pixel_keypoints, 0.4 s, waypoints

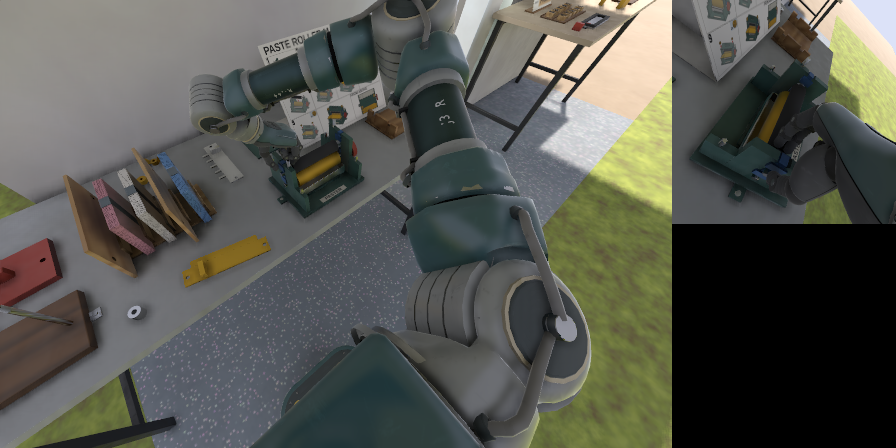R -135 -157 605, 0 54 84, 77 -54 35, 29, tips 15 25 124, 24 69 126, 7 69 126, -10 40 64, -22 40 56. Base. Head -39 57. Camera 548, 0 -55 -84

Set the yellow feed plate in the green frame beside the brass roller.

R435336486436410486455395491t500499501i500501500m500500500r500500501l500500503 B500500500
